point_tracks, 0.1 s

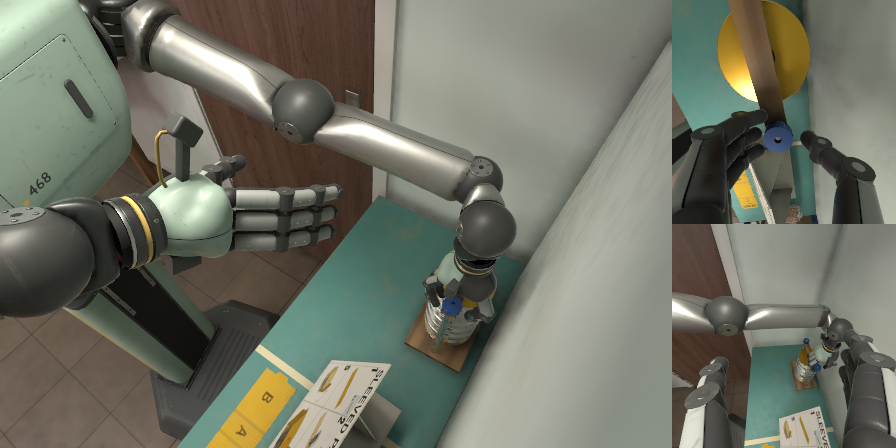R -66 -41 455, 64 -29 71, 75 42 -51, 126, tips 0 -75 145, 23 74 147, 0 74 147, -23 74 147. L 221 146 745, 7 59 80, 67 57 -48, 44, tips 0 28 144, 23 -27 146, 0 -33 147, -23 -30 146. Base. Camera 988, -6 -58 -81
0: (176.5, 216.2, 0.370)
1: (234.3, 163.4, 0.492)
2: (324.1, 212.6, 0.417)
3: (0.000, -0.075, 0.145)
4: (0.023, 0.074, 0.147)
5: (0.000, 0.074, 0.147)
6: (-0.023, 0.074, 0.147)
10: (469.0, 269.9, 0.649)
11: (471.0, 314.9, 0.729)
12: (442.5, 291.7, 0.760)
13: (0.000, 0.028, 0.144)
14: (0.023, -0.027, 0.146)
15: (0.000, -0.033, 0.147)
16: (-0.023, -0.030, 0.146)
base: (0.000, 0.000, 0.000)

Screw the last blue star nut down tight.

0: (176.3, 216.2, 0.370)
1: (234.3, 163.5, 0.492)
2: (323.9, 212.5, 0.417)
10: (463.4, 267.9, 0.651)
11: (467.4, 309.9, 0.735)
12: (436.7, 292.3, 0.760)
13: (0.000, 0.029, 0.144)
14: (0.023, -0.028, 0.146)
15: (0.000, -0.029, 0.147)
16: (-0.023, -0.028, 0.146)
